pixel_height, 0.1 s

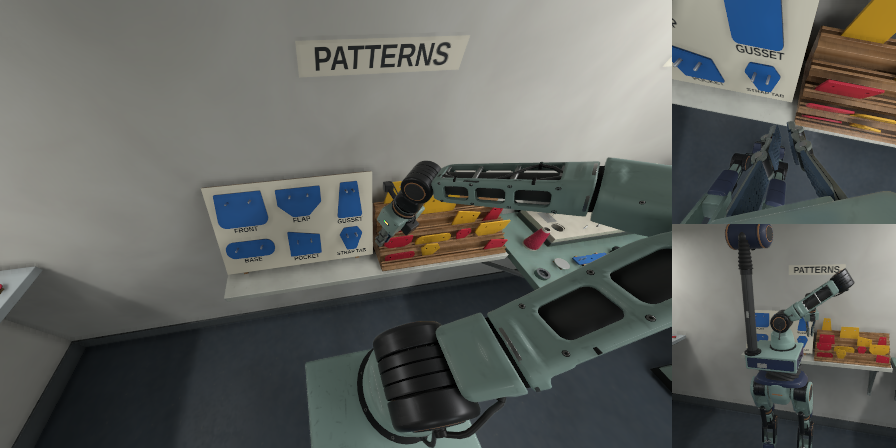R 149 556 438, -10 97 23, 81 -6 58, 15. Base. Head -10 48. Camera 771, 0 74 67, 100 0 0

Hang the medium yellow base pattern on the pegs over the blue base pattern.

R395233230498481496500 B500500500
